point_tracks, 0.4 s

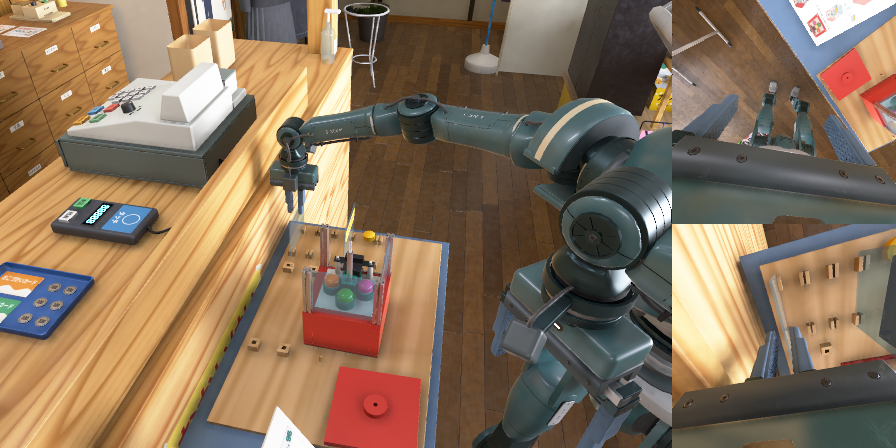R -102 -41 1290, -1 80 59, 98 14 -17, 17. L 202 160 496, -1 79 61, -42 -55 72, 110. Base. Camera 876, 1 -79 -61
0: (293.0, 165.8, 1.218)
1: (287.8, 206.0, 1.293)
2: (301.8, 207.9, 1.286)
10: (579.2, 301.3, 0.423)
11: (498.6, 339.5, 0.542)
12: (594.9, 445.1, 0.449)
base: (0.000, 0.000, 0.000)

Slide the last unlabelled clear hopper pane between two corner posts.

0: (293.0, 169.1, 1.223)
1: (290.8, 209.4, 1.296)
2: (298.8, 210.5, 1.293)
10: (578.9, 301.7, 0.423)
11: (498.4, 339.8, 0.542)
12: (594.6, 445.5, 0.449)
